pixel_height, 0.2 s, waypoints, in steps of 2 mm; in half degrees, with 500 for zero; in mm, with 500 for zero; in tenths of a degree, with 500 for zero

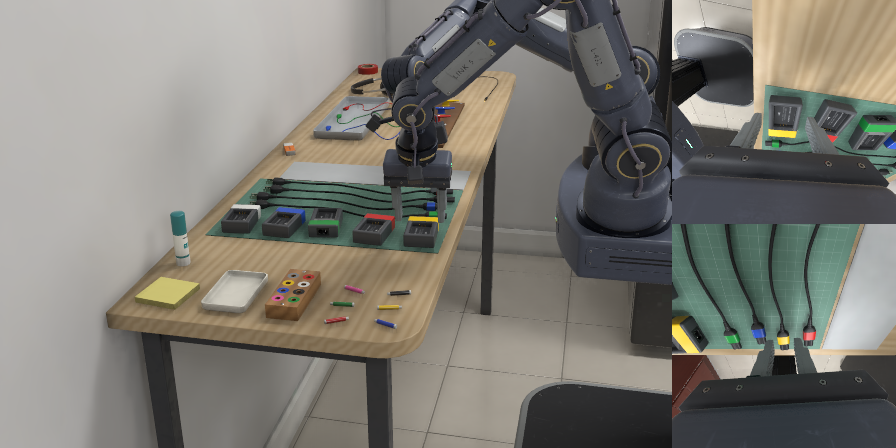R 168 639 1654, 26 97 -3, 15 -1 99, 28. L 120 620 1455, 5 97 25, -98 0 20, 63. Base. Camera 1484, -2 40 92, 100 4 0

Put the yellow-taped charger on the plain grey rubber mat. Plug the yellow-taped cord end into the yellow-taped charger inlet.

R437192411 L419224420 B500500500
